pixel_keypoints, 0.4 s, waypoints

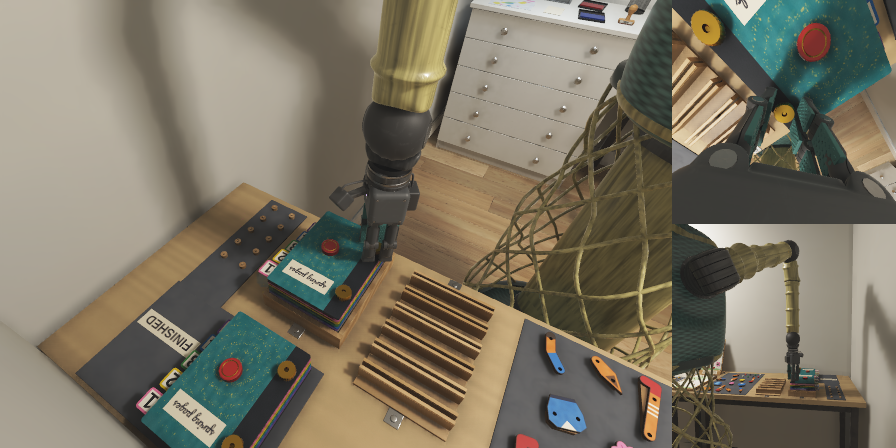R 70 34 627, -3 69 72, -4 -72 69, 31. Base. Camera 1375, 3 -69 -72

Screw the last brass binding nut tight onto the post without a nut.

R547450499551539511527517490 B499500500
